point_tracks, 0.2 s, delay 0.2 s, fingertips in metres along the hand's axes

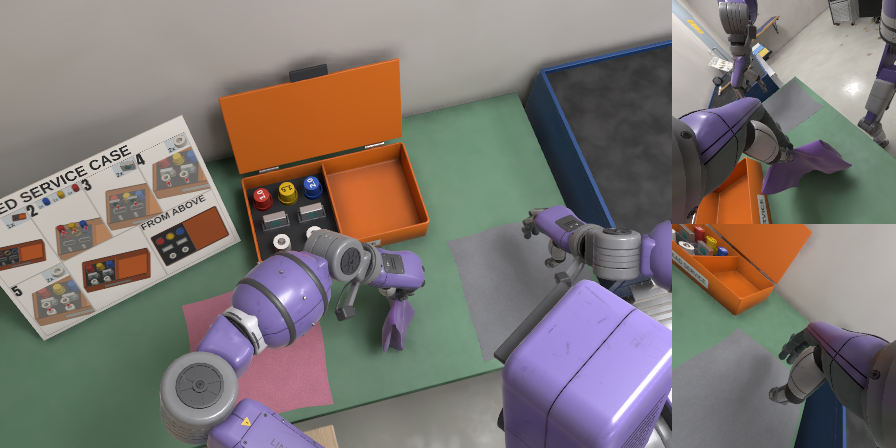R 376 41 1280, 2 40 92, -40 -84 37, 48, tips 15 15 125, 24 78 125, 6 79 125, -10 40 66. L 110 121 1208, 4 41 91, -99 17 -3, 0, tips 14 -37 126, 20 -49 125, 5 -50 126, -13 -47 122. Base. Camera 1300, -3 -41 -91
0: (558.0, 219.1, 1.170)
1: (549.4, 261.5, 1.267)
2: (530.6, 229.9, 1.293)
3 thumb: (0.015, 0.015, 0.125)
4 index: (0.024, 0.078, 0.125)
5 middle: (0.006, 0.079, 0.125)
6 ring: (-0.010, 0.040, 0.066)
10: (401.6, 268.9, 1.098)
11: (392.8, 293.9, 1.207)
12: (404.1, 291.9, 1.208)
13 thumb: (0.014, -0.037, 0.126)
14 index: (0.020, -0.049, 0.125)
15 middle: (0.005, -0.050, 0.126)
16 ring: (-0.013, -0.047, 0.122)
base: (0.000, 0.000, 0.000)

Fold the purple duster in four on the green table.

10: (401.7, 268.2, 1.098)
11: (392.9, 293.3, 1.207)
12: (404.2, 291.0, 1.208)
13 thumb: (0.017, -0.057, 0.119)
14 index: (0.020, -0.039, 0.121)
15 middle: (0.004, -0.046, 0.124)
